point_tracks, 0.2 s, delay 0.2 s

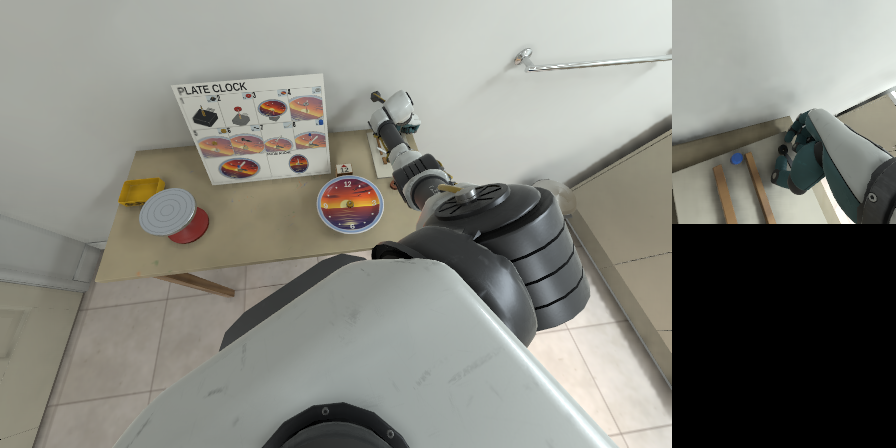R 250 -350 886, 0 42 91, 68 -66 30, 13, tips 17 27 106, 17 67 108, 6 43 74, -10 40 66, -22 39 60. Base. Head -35 65. Camera 1505, 0 -42 -91
0: (407.0, 107.8, 0.777)
1: (395.7, 136.9, 0.881)
2: (400.6, 132.4, 0.891)
3: (0.017, 0.027, 0.106)
4: (0.017, 0.067, 0.108)
5: (0.006, 0.043, 0.074)
6: (-0.010, 0.040, 0.066)
7: (-0.022, 0.039, 0.060)
base: (0.000, 0.000, 0.000)
head: (-0.610, 1.133)

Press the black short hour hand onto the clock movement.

0: (407.0, 107.8, 0.777)
1: (396.3, 136.3, 0.882)
2: (400.1, 132.9, 0.890)
3: (0.017, 0.032, 0.106)
4: (0.018, 0.060, 0.108)
5: (0.006, 0.043, 0.075)
7: (-0.021, 0.039, 0.060)
head: (-0.607, 1.131)
